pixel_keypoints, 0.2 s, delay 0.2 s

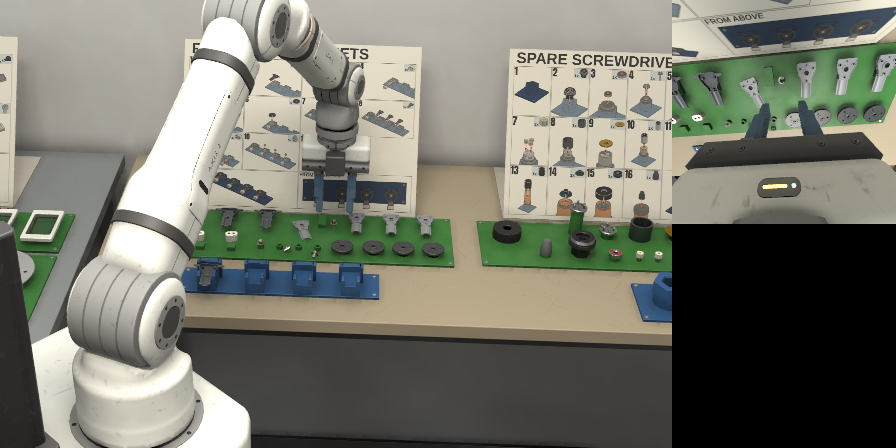R -2 -34 1898, -3 85 52, 100 5 -2, 40. Base. Camera 1024, 2 -85 -52

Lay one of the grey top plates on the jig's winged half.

R521369519501460519536463519
